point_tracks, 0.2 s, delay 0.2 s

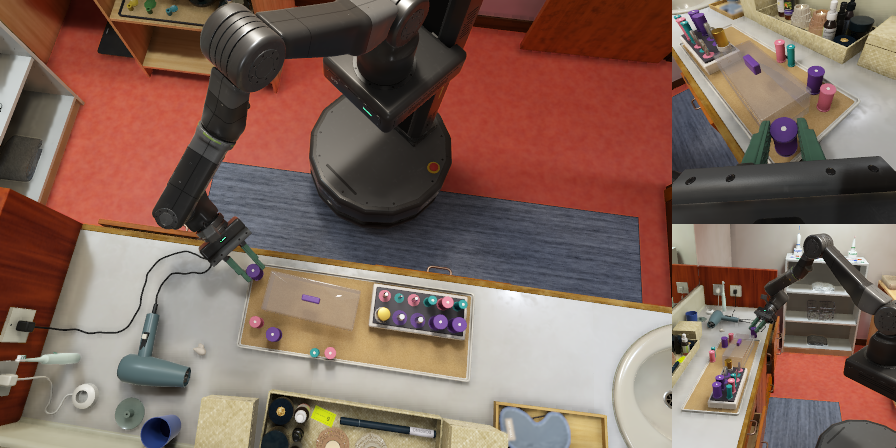R -192 108 1002, 59 73 34, -72 67 -19, 31. Camera 1073, 0 -27 -96
0: (216.7, 232.2, 0.961)
1: (260.4, 262.1, 1.007)
2: (243.9, 277.3, 0.997)

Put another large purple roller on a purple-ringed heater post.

0: (229.1, 231.0, 0.892)
1: (275.4, 262.8, 0.938)
2: (259.1, 278.5, 0.929)
